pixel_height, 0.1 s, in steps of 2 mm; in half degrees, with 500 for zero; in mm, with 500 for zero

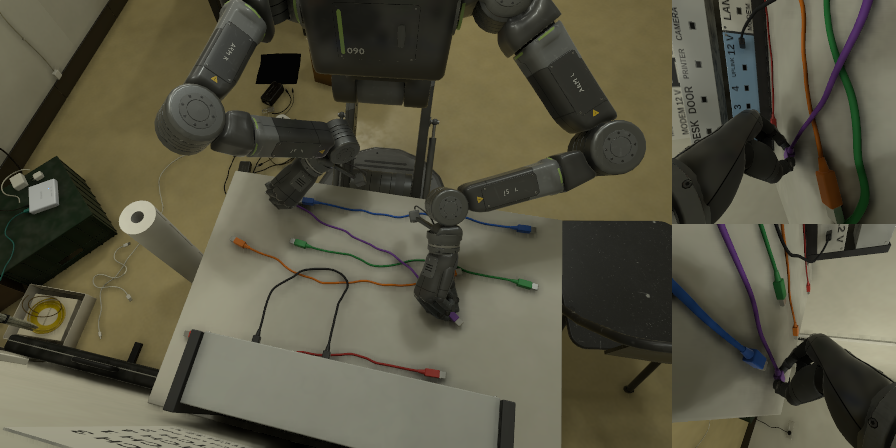R -217 854 492, -63 70 32, -45 0 -89, 3, tips 15 34 124, 16 59 125, 6 45 64, -10 42 57, -22 41 52. L 151 855 204, 48 70 -53, 74 0 67, 4, tips 15 -32 124, 17 -57 125, 7 -45 63, -10 -42 56, -22 -41 51. Camera 1653, -8 90 43, 100 9 0

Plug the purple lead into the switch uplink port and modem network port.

R273193415498488491497t501506498i501494498m500500500r500500500l500500499 L451301411506502505496t501488497i501512496m500500500r499499500l501501500
